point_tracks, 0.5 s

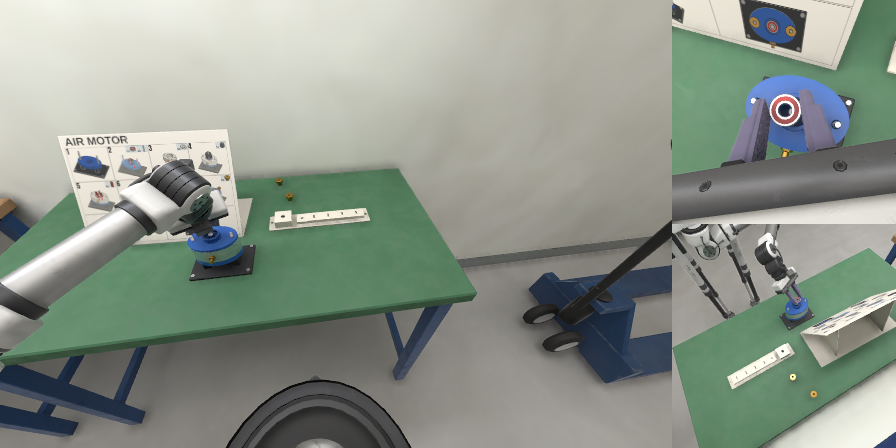R -315 1 573, -35 25 90, 82 -39 42, 29. Camera 545, 0 -73 -69
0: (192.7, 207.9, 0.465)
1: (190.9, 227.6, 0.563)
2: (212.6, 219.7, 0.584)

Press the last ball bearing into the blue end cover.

0: (197.5, 210.6, 0.472)
1: (201.7, 227.1, 0.577)
2: (210.5, 223.9, 0.585)
